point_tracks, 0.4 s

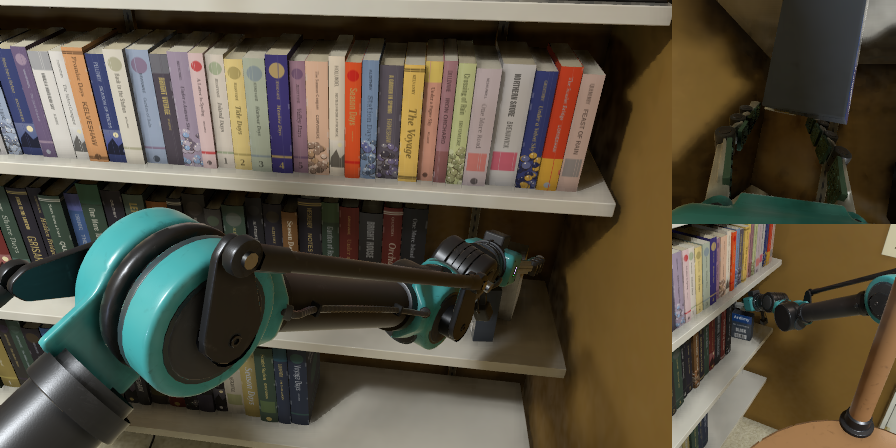R 313 54 1018, 54 -4 84, -80 -32 50, 70. Camera 722, 0 -84 -54
0: (491.3, 259.5, 0.918)
1: (537.9, 262.6, 0.996)
2: (489.0, 244.7, 1.041)

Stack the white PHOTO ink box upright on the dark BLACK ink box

0: (491.5, 260.8, 0.921)
1: (526.9, 259.8, 1.009)
2: (499.4, 249.7, 1.035)
